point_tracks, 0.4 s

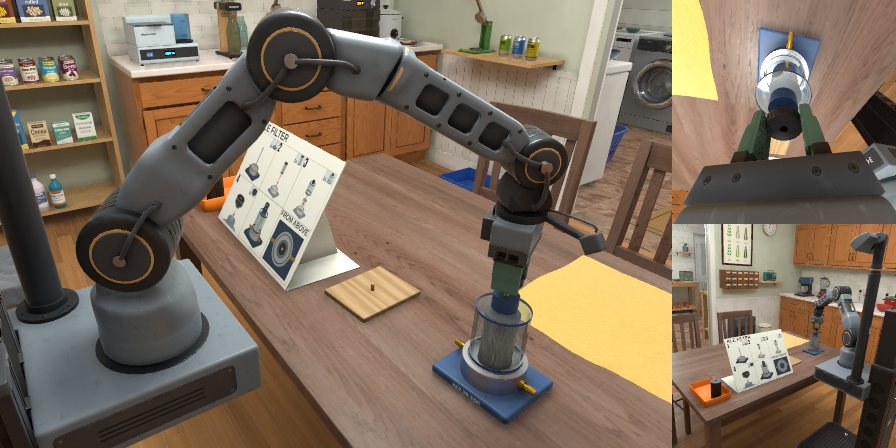R 259 79 746, 1 89 45, -53 39 -76, 38. Base. Camera 1358, 0 -90 -45
0: (521.8, 202.4, 0.692)
1: (513.8, 266.9, 0.768)
2: (503.4, 284.9, 0.724)
base: (0.000, 0.000, 0.000)

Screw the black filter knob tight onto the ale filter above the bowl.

0: (520.7, 209.6, 0.697)
1: (512.1, 274.5, 0.769)
2: (503.4, 289.7, 0.732)
